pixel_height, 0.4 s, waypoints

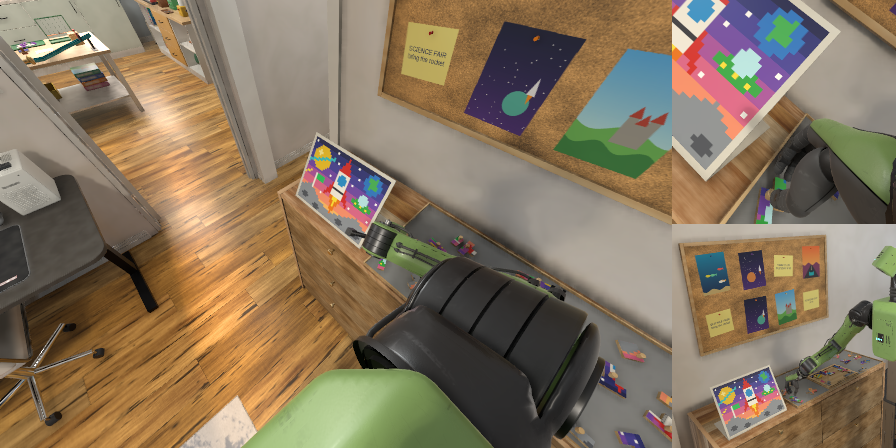R 157 650 417, 4 100 4, 56 -6 82, 18, tips 15 30 124, 24 63 125, 7 63 125, -10 40 66. Base. Head -40 52. Camera 715, 0 79 61, 100 0 0

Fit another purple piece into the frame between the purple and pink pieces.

R385246065500500500501t500499500i500500500m500500500r500500500 B500500498 E501500
